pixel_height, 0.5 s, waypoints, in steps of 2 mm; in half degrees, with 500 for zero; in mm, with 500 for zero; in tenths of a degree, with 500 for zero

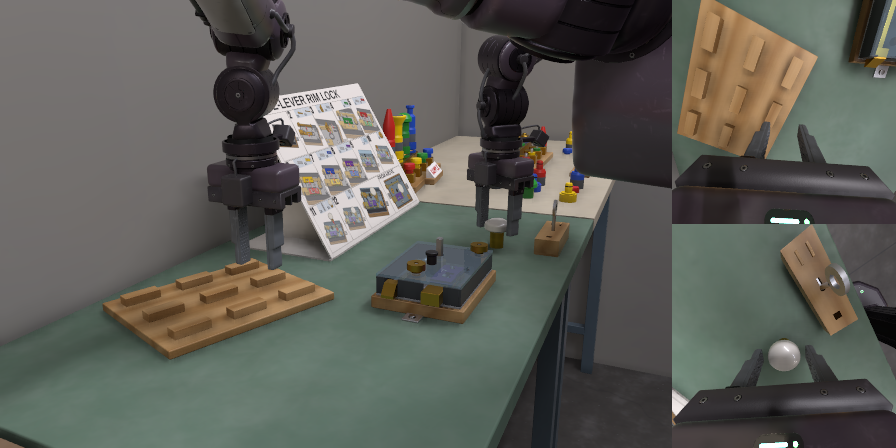R 276 316 1065, 0 100 0, 54 0 -84, 60. L -106 265 770, 1 100 0, 88 -1 -48, 39. Base. Camera 1208, -1 28 96, 100 2 0

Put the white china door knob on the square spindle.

R496223446500500500449 L258255471 B500500500
